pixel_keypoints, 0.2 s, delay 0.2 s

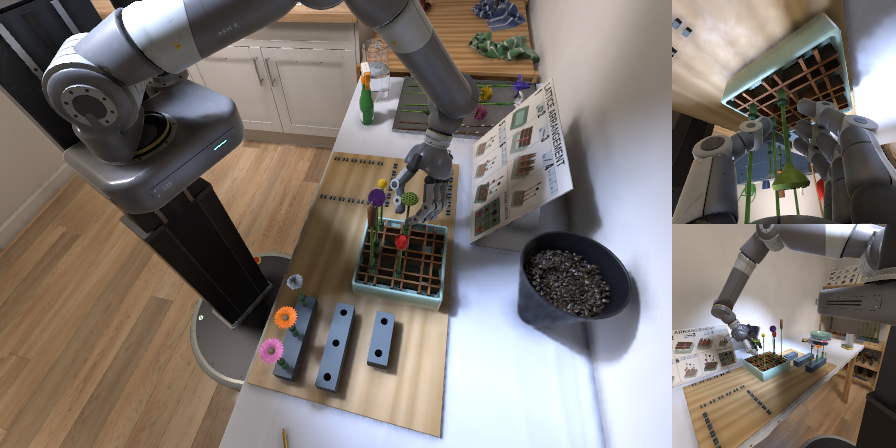R 187 -32 847, -24 86 45, 64 49 -59, 31, tips 0 -28 176, 30 26 178, 0 26 178, -30 25 178. Base. Camera 835, -10 -59 -80

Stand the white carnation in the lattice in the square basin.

R601401516575460517593475513t500500500i500500500m500500500r500500500 B500500500
